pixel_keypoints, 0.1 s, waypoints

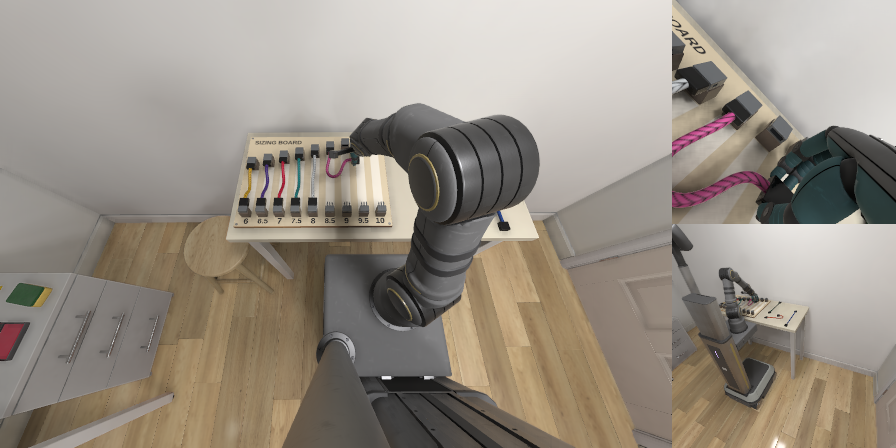R 57 -207 707, 0 42 91, 1 -91 42, 21, tips 13 22 104, 18 55 105, 3 56 105. Base. Head 0 66. Camera 1415, 0 -41 -91

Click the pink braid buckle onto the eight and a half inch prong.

R515352485511404492513394484t502518494i499489496m500493498 B500500500 E503498
